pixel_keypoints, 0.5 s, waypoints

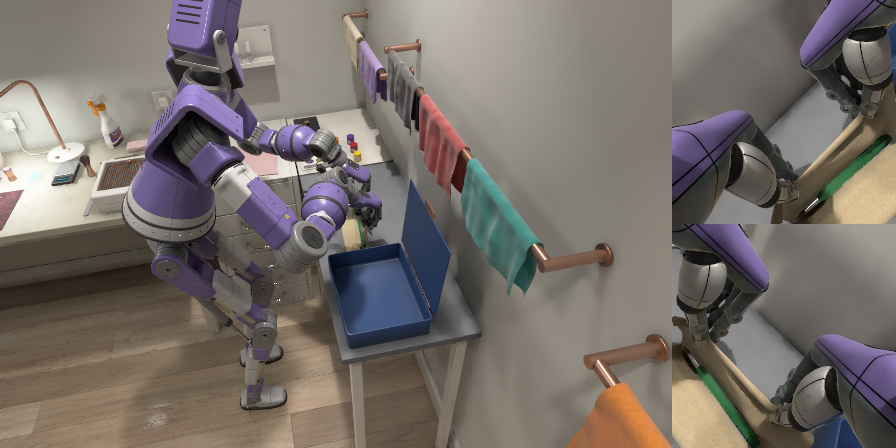R 93 -7 1453, 6 75 65, 91 -31 27, 0, tips 15 39 125, 21 51 126, 4 49 125, -13 47 122. L 73 -84 1544, 7 76 65, -99 -1 11, 0, tips 16 -38 125, 22 -50 126, 3 -47 126, -13 -47 122. Base. Camera 1757, -6 -75 -65

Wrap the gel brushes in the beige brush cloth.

R517449495518497496524494496t501513496i499491497m500499499r500500500 L510414496510460497519459496t500487496i499508497m501503498r500499500 B500500500
